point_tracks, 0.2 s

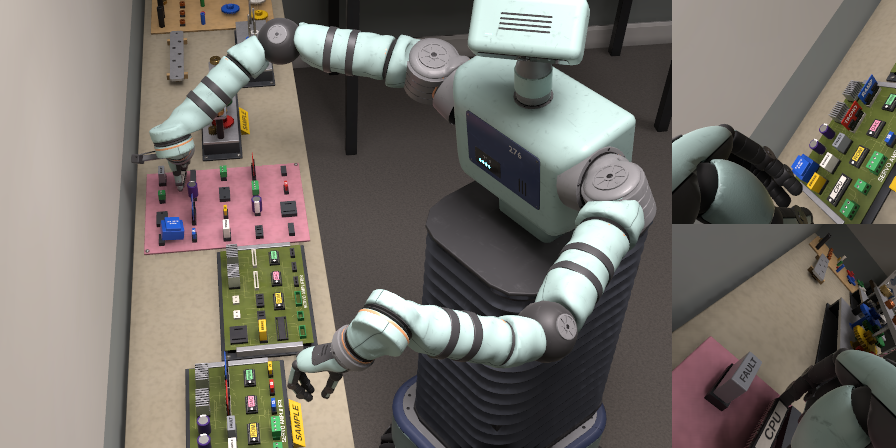R -333 -103 2107, 1 74 67, 1 -67 74, 31, tips 13 8 105, 13 67 105, 5 36 59. L -27 244 1424, 0 74 67, 99 9 -10, 10, tips 13 -28 105, 18 -51 105, 4 -51 106. Base. Camera 2160, 0 -74 -67
0: (174.6, 130.9, 2.026)
1: (179.6, 183.2, 2.088)
2: (182.7, 168.1, 2.126)
3: (0.013, 0.008, 0.105)
4: (0.013, 0.067, 0.105)
5: (0.005, 0.036, 0.059)
10: (315.4, 335.3, 1.344)
11: (326.7, 391.2, 1.422)
12: (306.3, 388.9, 1.425)
13: (0.013, -0.028, 0.105)
14: (0.018, -0.051, 0.105)
15: (0.004, -0.051, 0.106)
base: (0.000, 0.000, 0.000)

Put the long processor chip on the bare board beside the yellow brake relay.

0: (174.4, 120.3, 2.000)
1: (179.9, 171.3, 2.067)
2: (182.1, 160.7, 2.094)
3: (0.014, 0.024, 0.103)
4: (0.014, 0.052, 0.103)
5: (0.005, 0.036, 0.056)
10: (315.3, 335.1, 1.344)
11: (326.7, 390.9, 1.422)
12: (306.4, 388.7, 1.425)
14: (0.018, -0.051, 0.106)
